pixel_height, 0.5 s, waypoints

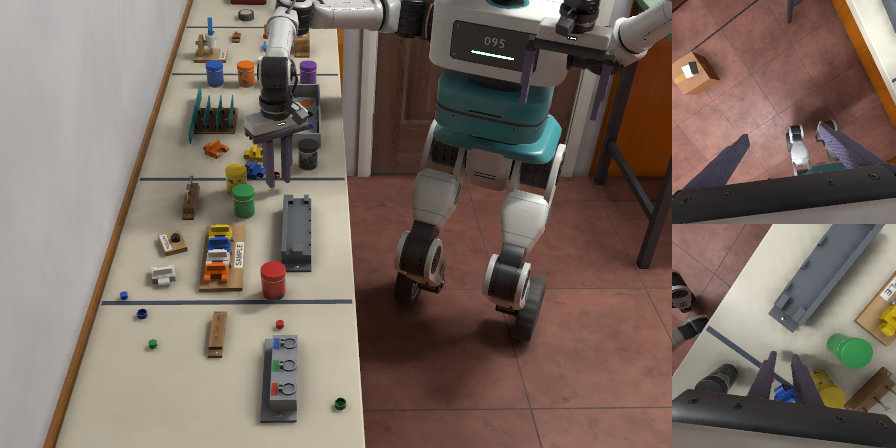R -112 973 1431, 0 100 0, -85 0 -52, 28. L 454 744 1366, 0 100 0, -92 0 39, 128. Base. Camera 1008, 1 61 79, 100 -2 0

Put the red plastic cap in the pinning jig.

R276168039500493500500 L558104264 B500500500
